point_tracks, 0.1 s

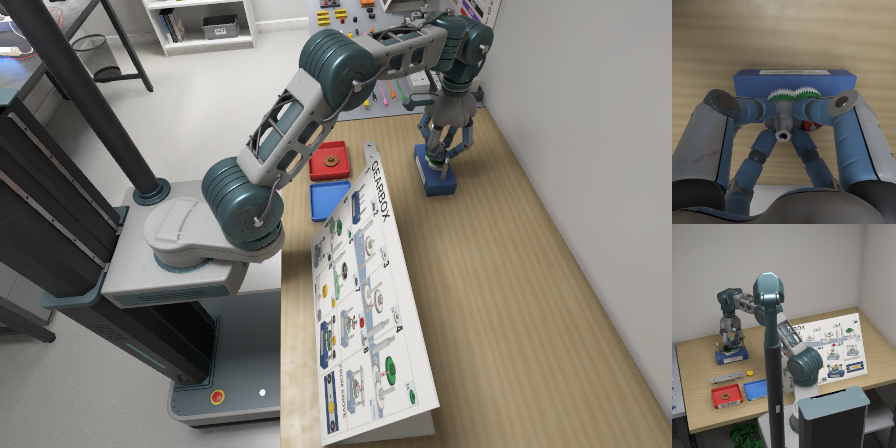R 259 -187 874, 5 60 80, 64 -63 44, 31, tips 0 -25 157, 25 0 157, 0 25 157, -25 0 157. Base. Camera 1553, -5 -60 -80
0: (450.4, 104.6, 0.779)
1: (435.0, 152.6, 0.863)
2: (445.6, 141.4, 0.886)
3: (0.000, -0.025, 0.157)
4: (0.025, 0.000, 0.157)
5: (0.000, 0.025, 0.157)
6: (-0.025, 0.000, 0.157)
base: (0.000, 0.000, 0.000)

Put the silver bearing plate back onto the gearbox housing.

0: (450.7, 103.2, 0.776)
1: (435.3, 151.5, 0.861)
2: (445.8, 140.4, 0.883)
3: (0.000, -0.025, 0.158)
4: (0.026, 0.000, 0.158)
